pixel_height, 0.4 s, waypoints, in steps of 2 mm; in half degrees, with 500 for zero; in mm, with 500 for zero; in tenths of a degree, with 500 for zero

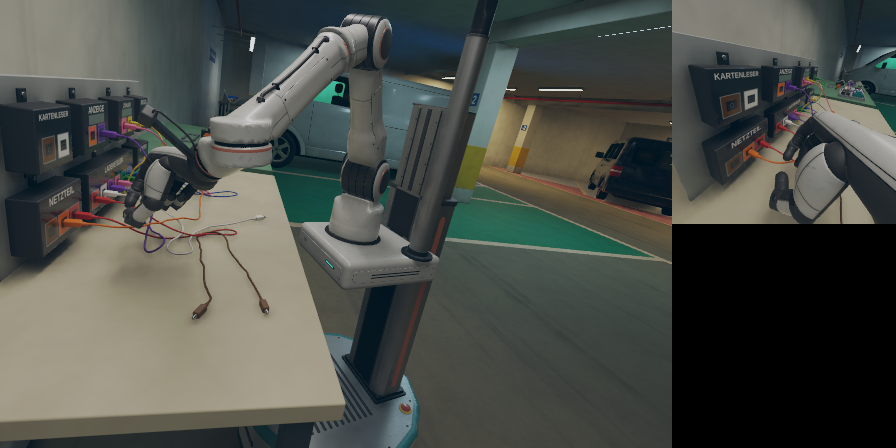R -339 256 619, -54 84 -10, -44 -18 88, 10, tips 24 44 155, 25 90 157, 9 62 105, -14 58 94, -30 55 85. Base. Camera 1210, 6 31 95, 98 -18 0

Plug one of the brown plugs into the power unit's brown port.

R170228477496449498499t500500500i500500500m500500500l500500500
